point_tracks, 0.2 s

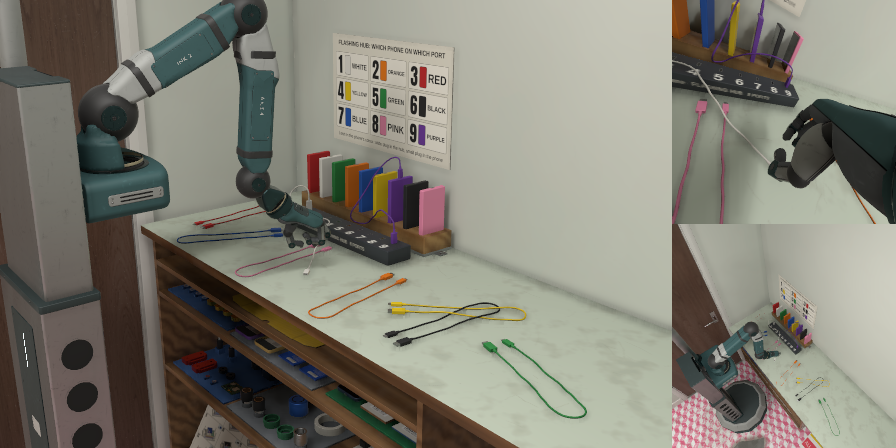R -66 57 1958, 2 81 58, 99 -8 7, 8, tips 18 30 106, 18 64 108, 6 43 74. Base. Camera 732, -1 -95 -32
0: (305.0, 205.1, 1.888)
1: (301.1, 247.6, 1.957)
2: (313.1, 246.7, 1.959)
3: (0.018, 0.030, 0.106)
4: (0.018, 0.064, 0.108)
5: (0.006, 0.043, 0.074)
base: (0.000, 0.000, 0.000)

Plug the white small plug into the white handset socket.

0: (304.0, 216.7, 1.860)
1: (301.3, 259.3, 1.929)
2: (313.4, 258.7, 1.929)
4: (0.017, 0.063, 0.108)
5: (0.006, 0.044, 0.074)
